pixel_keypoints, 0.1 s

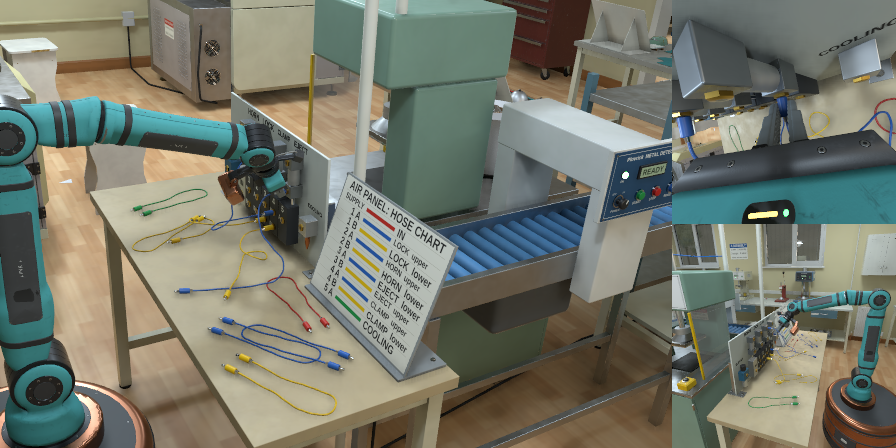R -149 -89 1943, 18 43 88, 41 78 -47, 12. Camera 984, 5 -90 -44

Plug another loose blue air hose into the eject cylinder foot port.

R431414500439438502446458498
